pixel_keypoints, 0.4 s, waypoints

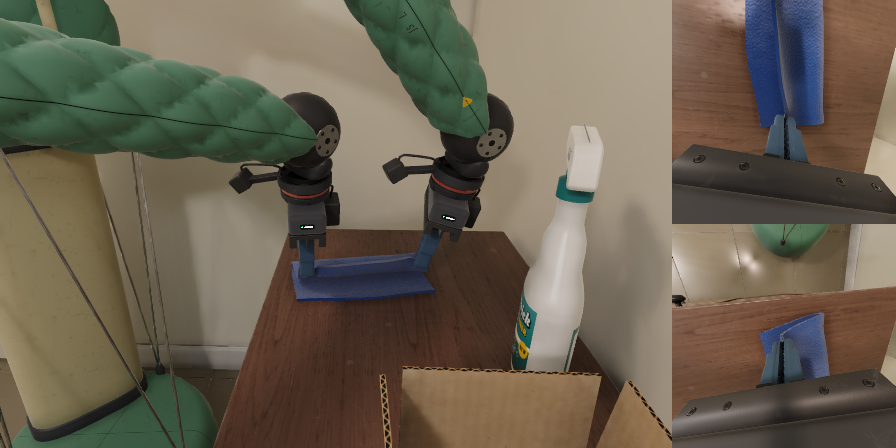R -43 59 651, -2 82 57, -10 -57 82, 4. L 131 50 670, -21 81 55, 18 -52 84, 3. Camera 1159, -1 -92 -40

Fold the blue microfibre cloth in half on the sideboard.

R467455498470577481469544514 L613447499585535515585565480
